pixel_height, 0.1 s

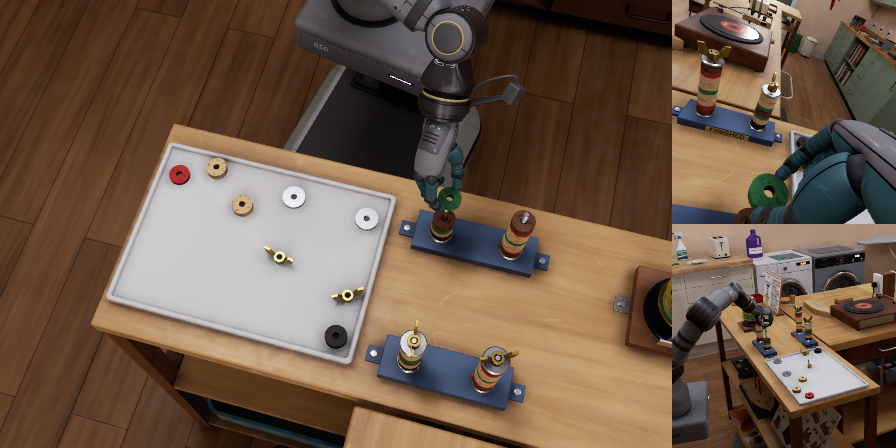R 129 965 467, 29 93 -23, -62 0 -79, 17, tips 13 19 104, 12 59 105, 5 37 57. Base. Camera 1107, -2 92 40, 100 2 0

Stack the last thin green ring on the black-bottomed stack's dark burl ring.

R446195139500500500485t500504500i500496499m500500500 B500500500
